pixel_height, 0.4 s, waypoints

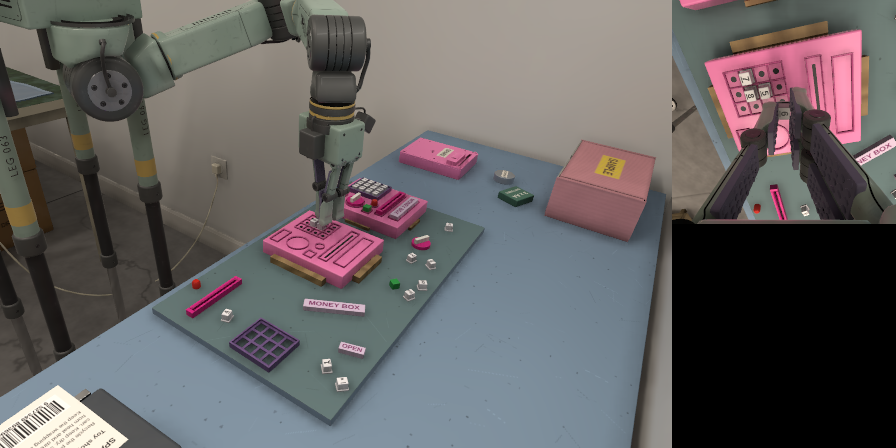R 8 366 645, 1 100 0, 71 0 -71, 9. Base. Camera 451, 3 52 85, 100 -6 0

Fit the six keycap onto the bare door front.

R316214069500478500498 B500500500
